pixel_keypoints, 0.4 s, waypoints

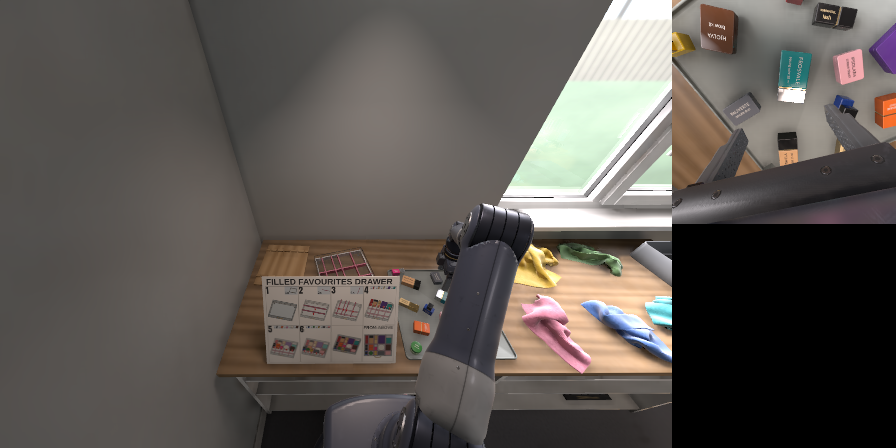R 415 206 868, 1 78 62, -22 61 -76, 92. Base. Camera 825, 0 -77 -64

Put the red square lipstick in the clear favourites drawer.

R644564444619578450643615450 B500500500
